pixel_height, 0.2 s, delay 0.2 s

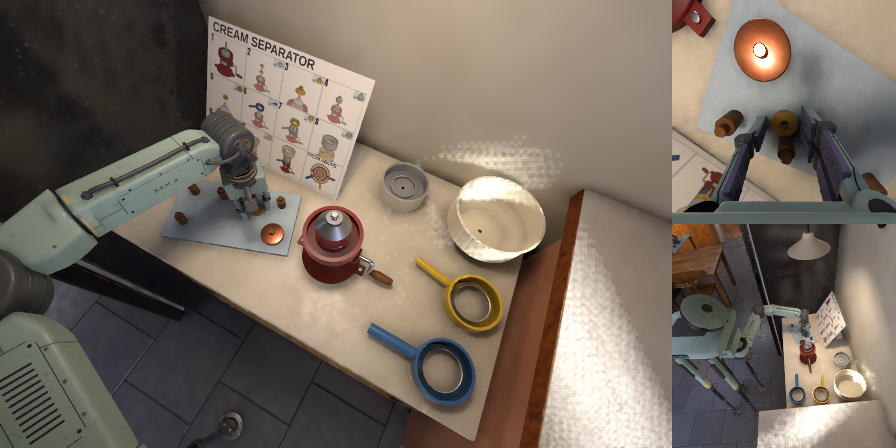R -170 658 365, 0 100 0, -94 0 -33, 42. Base. Camera 690, 4 90 44, 100 -4 0

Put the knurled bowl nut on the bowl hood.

R255206032500500500458 B500500500
